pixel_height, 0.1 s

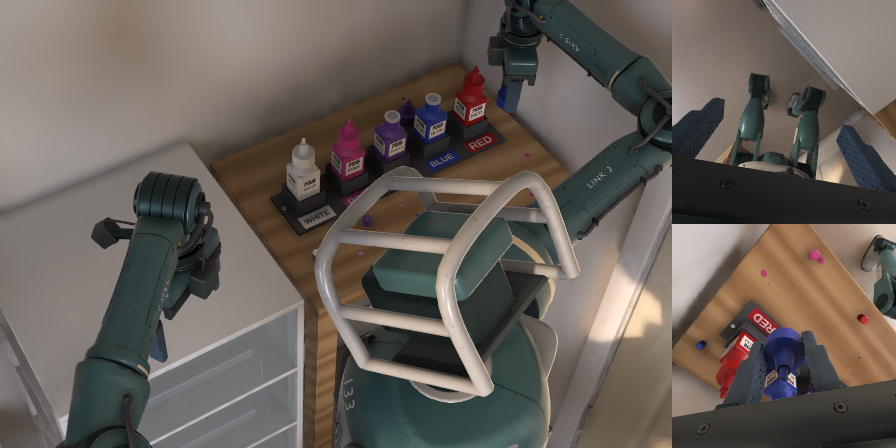R 319 1176 1268, 1 100 0, -1 0 -100, 35. L -152 1062 741, 0 100 0, 45 0 89, 110. Base. Camera 1336, 2 77 64, 100 -3 0

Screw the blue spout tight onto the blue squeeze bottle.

R494091160500449500490 L184314274 B500500500
